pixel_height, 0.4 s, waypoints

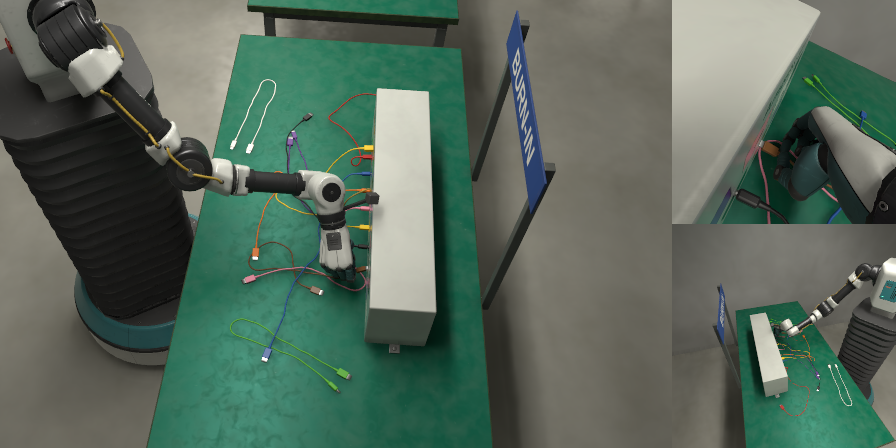R 81 1312 778, 30 95 -2, -6 0 -100, 0, tips 18 38 106, 20 50 107, 6 44 68, -9 41 61, -22 41 55. Base. Camera 1344, 3 82 57, 100 -3 0

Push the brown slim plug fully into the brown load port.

R352270037500501500500t500502500i500498500m500501498r499500497l500500498 B500500500
